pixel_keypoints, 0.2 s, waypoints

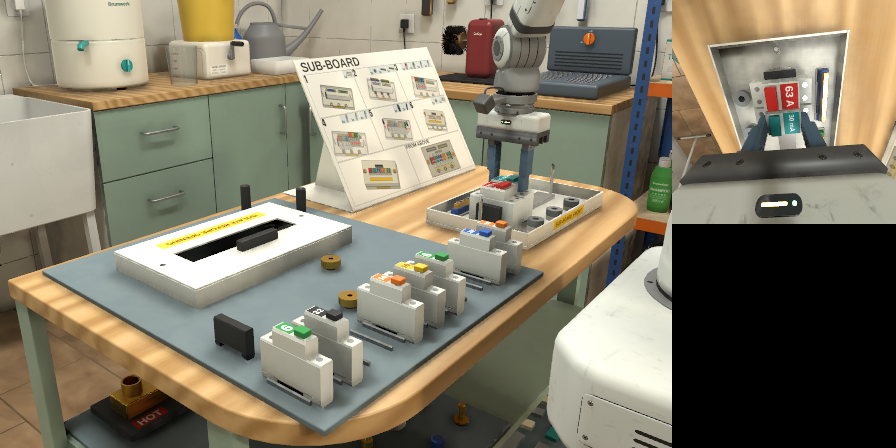R 297 -73 1092, 1 94 34, -73 -22 64, 44. Base. Camera 373, -1 -94 -34

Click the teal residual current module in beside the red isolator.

R674344504683450507654443501 B500500500
